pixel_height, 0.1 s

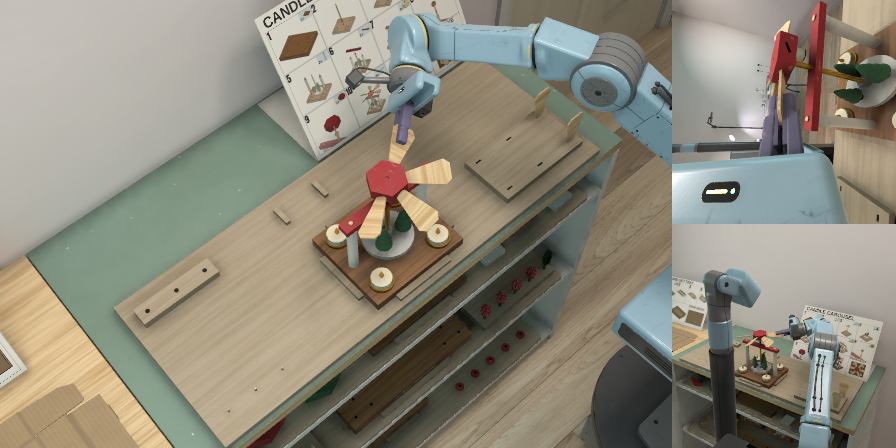R 51 1172 921, -17 17 -97, -47 85 23, 2. Base. Camera 1400, -4 84 54, 100 5 0

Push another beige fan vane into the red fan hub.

R398139228500500500498
